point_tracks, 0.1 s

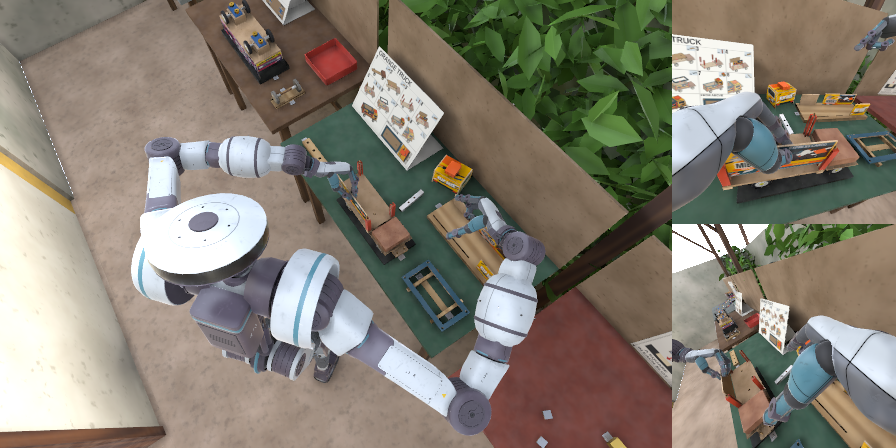R 376 -25 1345, -67 8 74, 30 -88 37, 79, tips 21 -10 153, 22 125 154, 8 54 93. L 57 -111 1588, 46 77 45, -81 57 -14, 0, tips 21 -45 152, 30 -63 154, 5 -65 154. Base. Camera 1574, -9 -41 -91
0: (490.8, 211.0, 1.256)
1: (451.8, 229.0, 1.327)
2: (458.0, 201.3, 1.364)
3: (0.021, -0.010, 0.153)
4: (0.022, 0.125, 0.154)
5: (0.008, 0.054, 0.093)
10: (335.8, 166.1, 1.533)
11: (348.3, 194.4, 1.586)
12: (352.7, 191.4, 1.589)
13: (0.021, -0.045, 0.152)
14: (0.030, -0.063, 0.154)
15: (0.005, -0.065, 0.154)
base: (0.000, 0.000, 0.000)

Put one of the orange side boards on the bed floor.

0: (490.8, 211.0, 1.256)
1: (451.7, 229.0, 1.327)
2: (458.0, 201.3, 1.364)
4: (0.022, 0.126, 0.154)
5: (0.009, 0.054, 0.093)
10: (335.9, 168.4, 1.548)
11: (348.4, 196.3, 1.601)
12: (352.7, 193.3, 1.604)
13: (0.022, -0.059, 0.147)
14: (0.029, -0.055, 0.150)
15: (0.006, -0.061, 0.152)
